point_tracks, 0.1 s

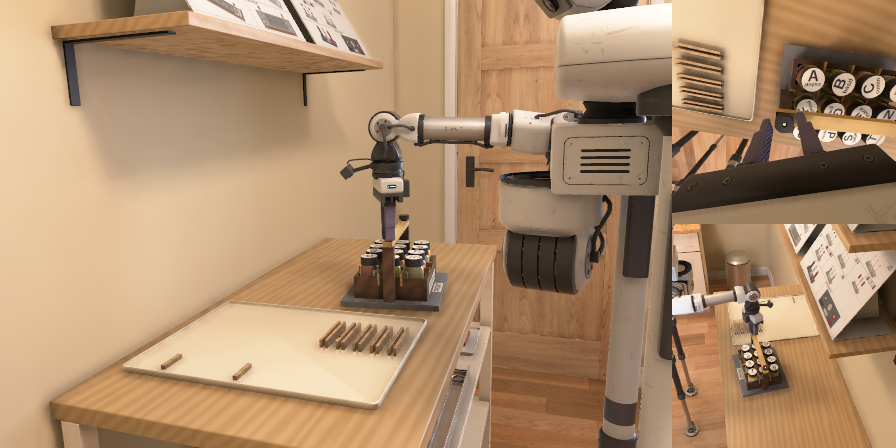R 112 19 1212, 4 98 19, -8 -19 98, 33. Base. Camera 422, -4 -98 -19
0: (386.2, 175.9, 1.189)
1: (389.4, 234.4, 1.186)
2: (385.2, 229.4, 1.238)
base: (0.000, 0.000, 0.000)

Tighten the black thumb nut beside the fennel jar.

0: (386.2, 175.9, 1.189)
1: (390.9, 234.3, 1.186)
2: (383.8, 229.5, 1.238)
